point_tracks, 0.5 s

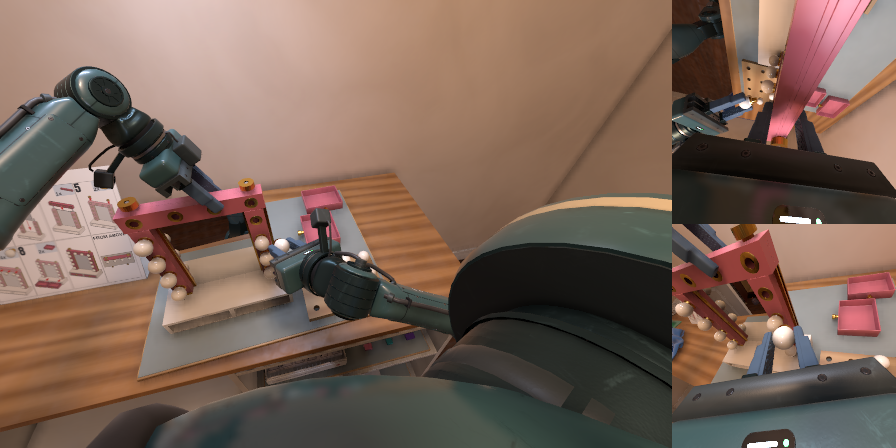R -103 46 513, -60 -20 78, 79 -34 51, 28. L -225 -47 491, 41 55 73, -29 -67 68, 31. Base. Head -35 44. Camera 605, 0 -72 -69
0: (315.1, 266.9, 0.420)
1: (270.8, 251.3, 0.501)
2: (292.6, 241.7, 0.526)
10: (155.6, 149.2, 0.404)
11: (214.4, 189.5, 0.508)
12: (213.9, 206.3, 0.474)
base: (0.000, 0.000, 0.000)
head: (-0.611, 0.769)

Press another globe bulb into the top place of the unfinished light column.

0: (293.4, 272.1, 0.429)
1: (255.7, 237.2, 0.499)
2: (265.8, 232.3, 0.508)
10: (161.2, 156.9, 0.413)
11: (217.3, 200.7, 0.506)
12: (217.1, 207.2, 0.492)
